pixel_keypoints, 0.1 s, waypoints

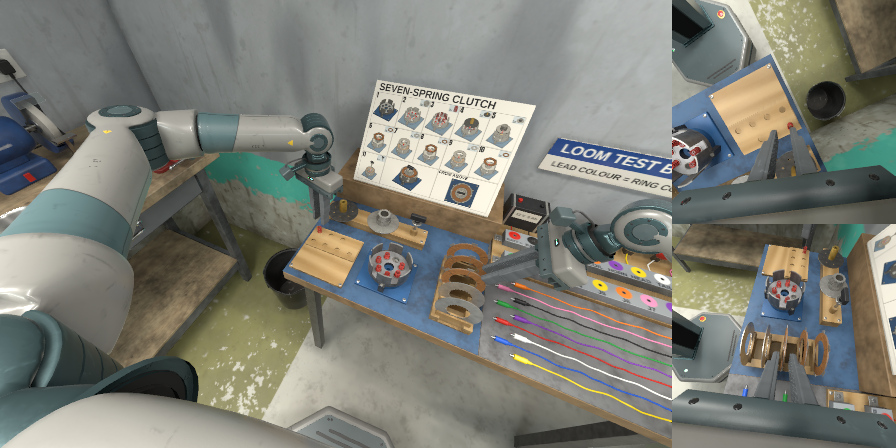R 348 113 592, -45 43 78, 43 -67 61, 18. L -44 -21 763, 1 68 73, -73 -50 47, 22. Base. Camera 631, 0 -68 -74

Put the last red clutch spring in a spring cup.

R709547500651583500652563500 L479450547476491542485501543 B499500500
